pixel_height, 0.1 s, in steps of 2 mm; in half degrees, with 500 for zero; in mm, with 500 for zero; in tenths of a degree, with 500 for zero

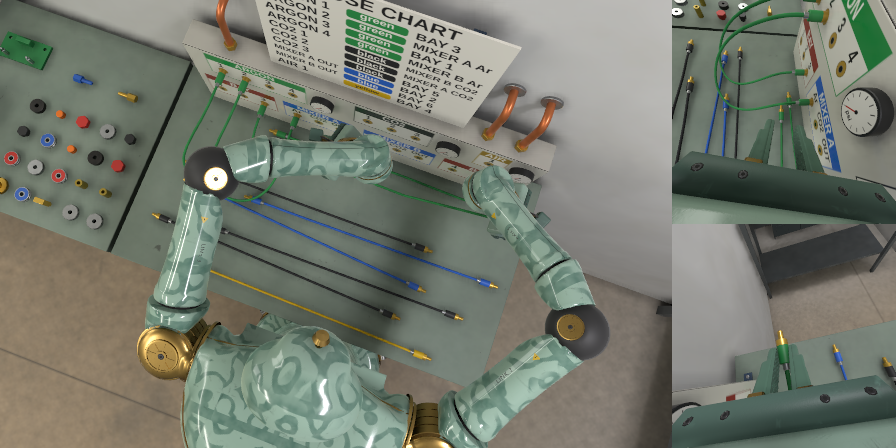R 410 1075 164, 60 77 -23, -36 0 -93, 15. L -43 1070 343, -53 77 36, 58 1 82, 28. Base. Camera 2072, 0 99 16, 100 0 0

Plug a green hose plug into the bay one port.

R542229509500499500485 L317148496501484500500 B500500500
